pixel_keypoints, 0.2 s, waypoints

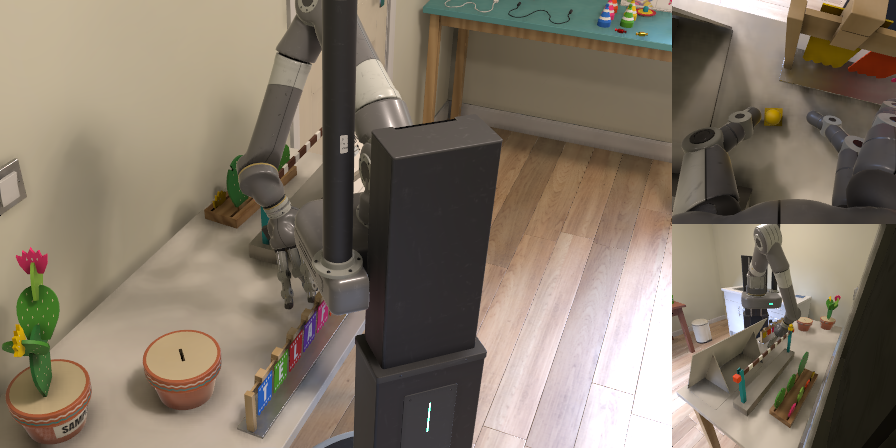R -45 111 1922, 46 80 40, -24 54 -81, 62, tips 0 -44 176, 30 123 158, 0 42 178, -30 123 159. Base. Camera 2001, 1 -83 -56

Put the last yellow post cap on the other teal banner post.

R455514502484558504474591501t500500500i500501499m500500500r500502499 B500500500
